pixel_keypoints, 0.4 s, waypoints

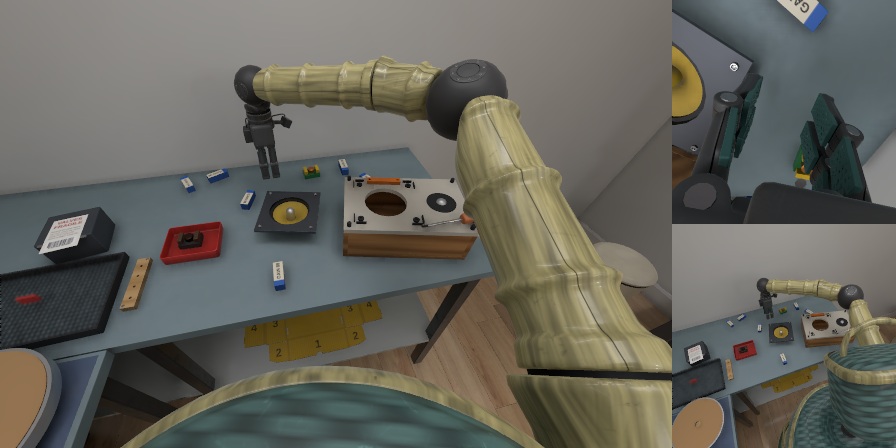R -201 -171 805, 0 71 71, -25 -69 68, 49. Base. Head 3 46. Camera 568, 0 -70 -72

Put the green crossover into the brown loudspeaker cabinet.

R470339622475399614471384608 B500500500
